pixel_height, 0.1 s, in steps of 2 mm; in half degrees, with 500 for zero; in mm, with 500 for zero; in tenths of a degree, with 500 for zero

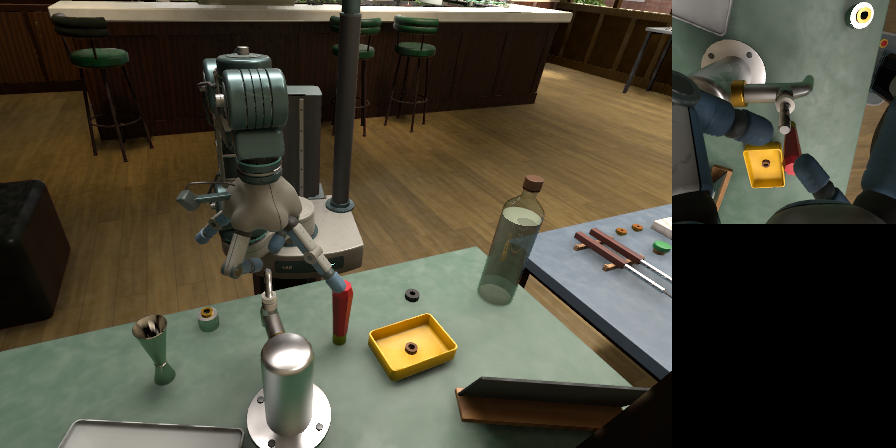R -92 404 489, 0 100 0, 43 0 90, 30, tips 0 -25 127, 124 0 138, 0 25 127, -124 0 139. Base. Camera 1556, 2 55 84, 100 -4 0

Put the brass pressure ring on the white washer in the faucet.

R244264579501509500501t500500500i500500500m500500500r500500500 B500500500
